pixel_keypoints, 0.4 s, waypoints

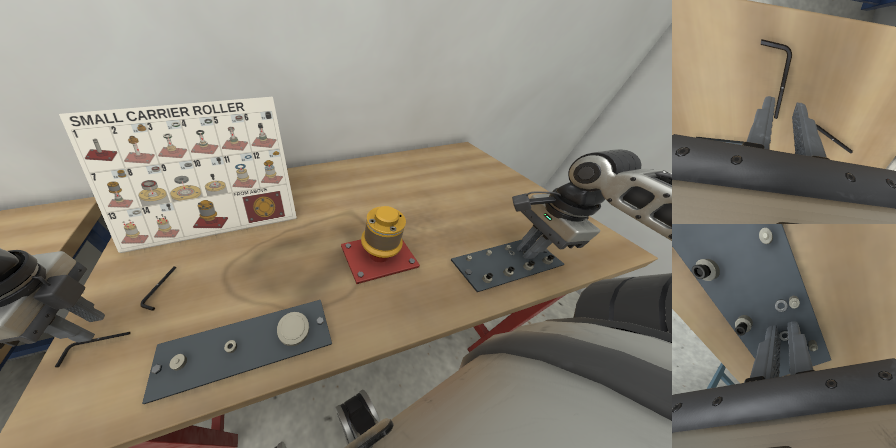R 439 61 514, 1 71 70, -9 -70 71, 11. L -405 165 364, 0 72 70, -20 -69 70, 22. Base. Camera 421, 0 -72 -70

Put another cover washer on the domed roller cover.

R729473484695540492687528483 L179592501 B500500500
